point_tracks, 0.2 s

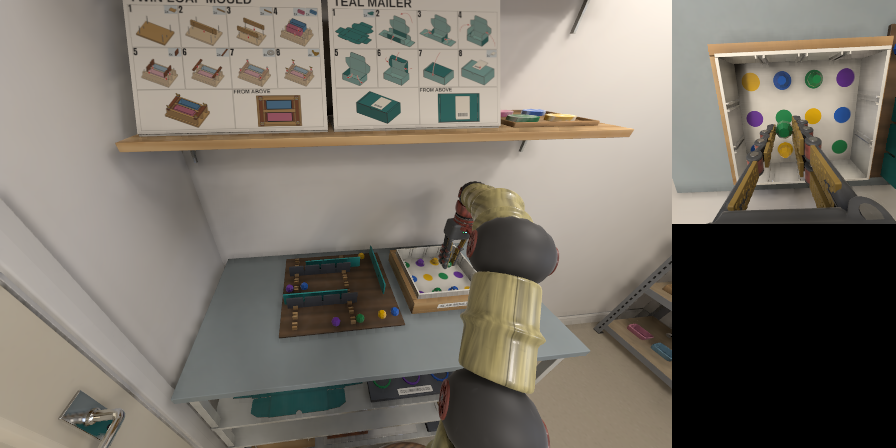R 424 139 874, -1 83 56, -99 5 -10, 26. Base. Camera 707, 0 -83 -56
0: (457.3, 234.3, 0.807)
1: (453.5, 259.5, 0.876)
2: (441.8, 260.3, 0.871)
base: (0.000, 0.000, 0.000)

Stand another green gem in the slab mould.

0: (454.3, 242.5, 0.827)
1: (449.8, 266.6, 0.895)
2: (440.3, 267.3, 0.892)
